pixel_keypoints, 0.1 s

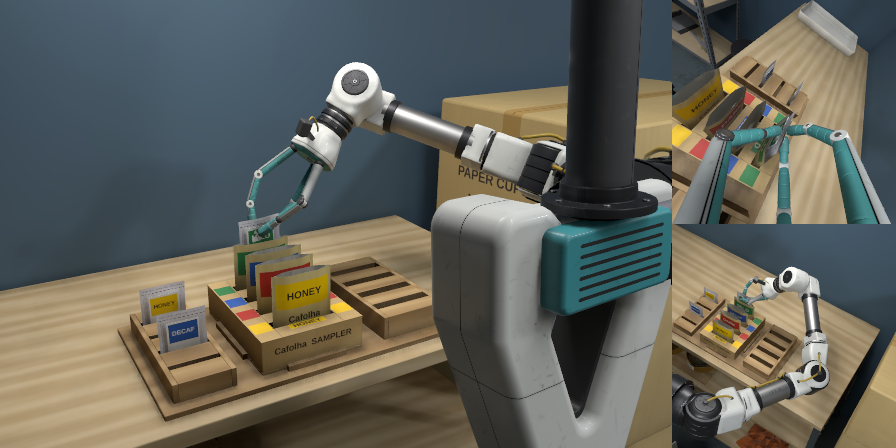R -128 7 1104, -57 82 -8, -55 -30 78, 7, tips 0 -10 199, 9 5 198, -8 4 199. Camera 538, 0 -94 -33

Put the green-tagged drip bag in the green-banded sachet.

R465421500426509502421504498t500501500i500500500m501499500
